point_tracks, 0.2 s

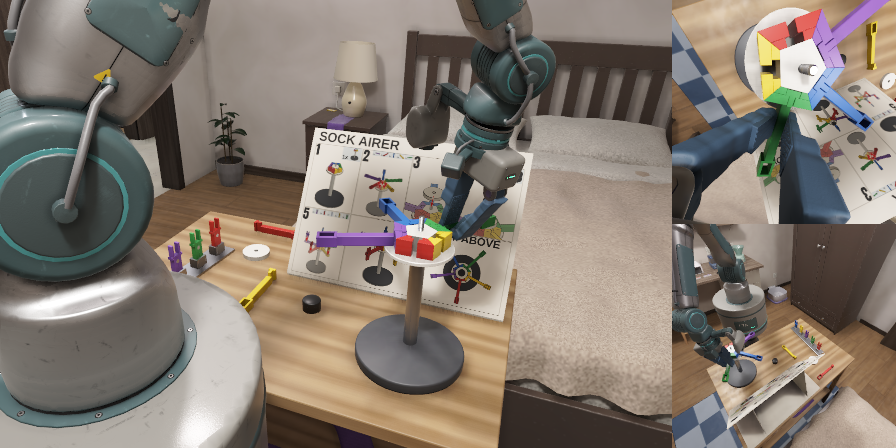R 170 3 745, -15 78 61, -52 -58 62, 11. Camera 543, 1 -90 -44
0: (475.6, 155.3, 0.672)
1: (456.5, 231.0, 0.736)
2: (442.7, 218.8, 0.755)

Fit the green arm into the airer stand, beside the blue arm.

0: (476.1, 155.7, 0.673)
1: (459.8, 233.8, 0.733)
2: (440.5, 216.8, 0.759)
